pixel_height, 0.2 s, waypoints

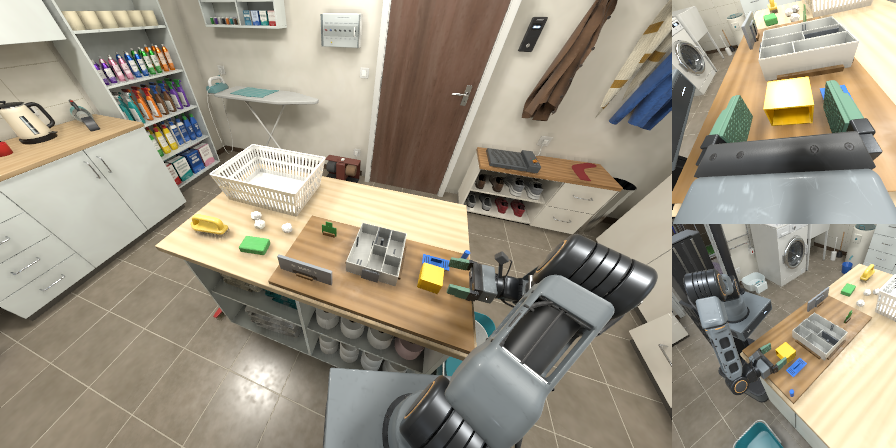R 353 584 386, -92 10 37, 37 -2 93, 90. Base. Camera 675, 0 69 72, 100 0 0

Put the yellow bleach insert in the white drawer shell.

R452275088499504504500 B500500500
